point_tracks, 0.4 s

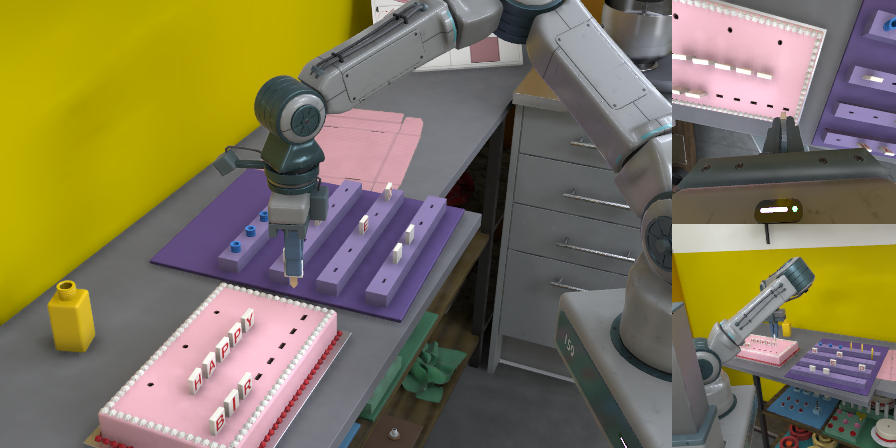R -56 53 1227, 0 86 51, 10 -51 86, 7. Base. Camera 804, 0 -86 -50
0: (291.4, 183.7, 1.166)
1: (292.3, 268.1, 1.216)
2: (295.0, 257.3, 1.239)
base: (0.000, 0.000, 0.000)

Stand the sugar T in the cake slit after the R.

0: (275.7, 200.8, 1.123)
1: (282.7, 286.5, 1.175)
2: (275.0, 277.4, 1.193)
